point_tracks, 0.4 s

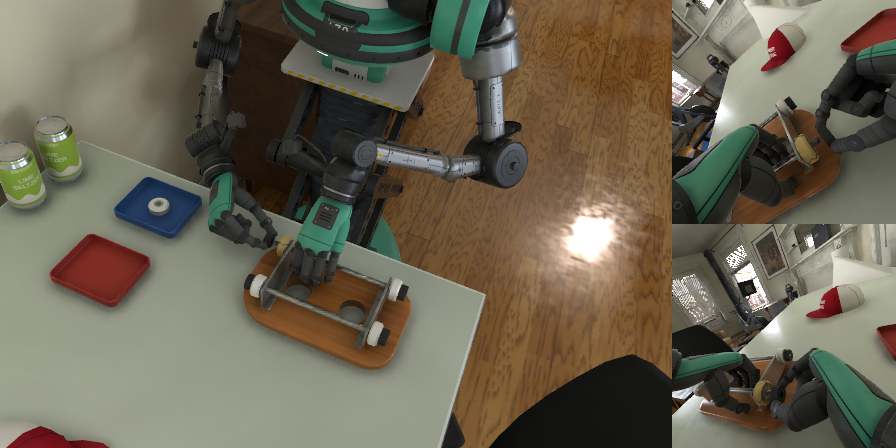R -125 24 1036, 75 65 13, -37 58 -73, 10, tips 16 29 124, 15 63 125, 7 45 63, -10 41 56, -22 41 51. L -48 72 1034, -12 68 73, 38 -64 66, 22, tips 15 -29 124, 21 -66 125, 4 -65 125, -12 -66 122, -28 -68 109. Camera 837, 10 -68 -73
0: (211.0, 191.5, 1.020)
1: (267.9, 231.6, 1.047)
2: (259.9, 241.9, 1.025)
3: (0.016, 0.029, 0.124)
4: (0.015, 0.063, 0.125)
5: (0.007, 0.045, 0.063)
6: (-0.010, 0.041, 0.056)
7: (-0.022, 0.041, 0.051)
10: (314.3, 217.1, 0.947)
11: (312.6, 255.9, 1.048)
12: (302.7, 272.5, 1.020)
13: (0.015, -0.029, 0.124)
14: (0.021, -0.066, 0.125)
15: (0.004, -0.065, 0.125)
16: (-0.012, -0.066, 0.122)
17: (-0.028, -0.068, 0.109)

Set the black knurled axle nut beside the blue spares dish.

0: (204.3, 178.0, 0.997)
1: (249.6, 227.5, 1.049)
2: (245.9, 233.9, 1.033)
3: (0.017, 0.046, 0.119)
4: (0.018, 0.047, 0.120)
5: (0.007, 0.046, 0.063)
6: (-0.010, 0.043, 0.056)
7: (-0.021, 0.041, 0.051)
10: (313.9, 223.5, 0.960)
11: (314.5, 258.6, 1.065)
12: (302.1, 279.8, 1.030)
13: (0.015, -0.019, 0.126)
14: (0.021, -0.066, 0.126)
15: (0.004, -0.067, 0.126)
